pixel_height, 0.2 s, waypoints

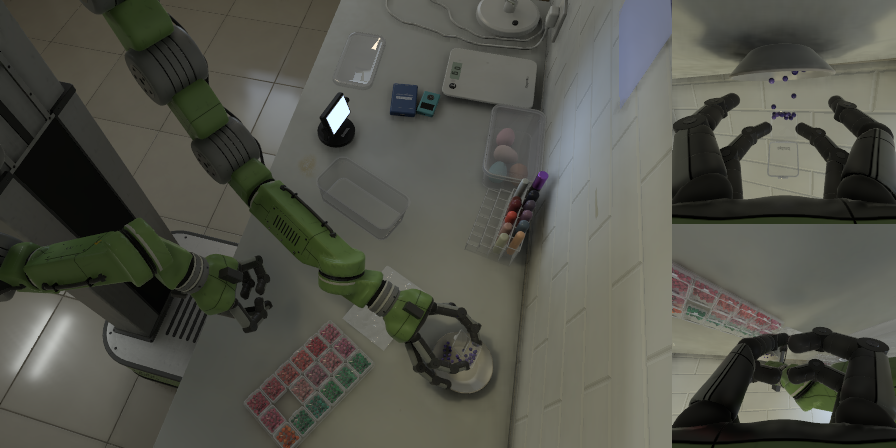R -147 802 297, 57 82 0, 0 0 100, 0, tips 0 -1 147, 18 11 108, -18 11 108, -18 -11 108. L 194 834 217, 82 28 -50, 53 -7 84, 99, tips 18 57 147, 18 -57 147, -18 -22 145, -18 23 145. Camera 904, -2 87 49, 100 3 0

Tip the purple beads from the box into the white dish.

R264303101t500501499i500500500m500501501r500499501 L463350079498501489499t500500500i500500500m500515495r500485495
